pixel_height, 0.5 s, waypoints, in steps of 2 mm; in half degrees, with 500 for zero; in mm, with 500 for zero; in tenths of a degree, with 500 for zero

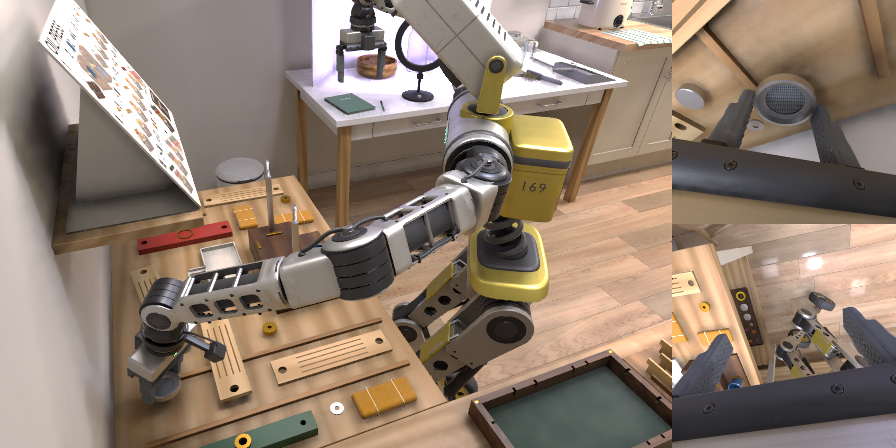R 75 408 1342, 0 100 0, 91 0 42, 110. L -289 696 539, -24 97 10, -39 0 -92, 57. Base. Camera 1539, 1 56 83, 100 -2 0

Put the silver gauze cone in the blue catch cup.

R360074566 L210340447500493500494 B500500500
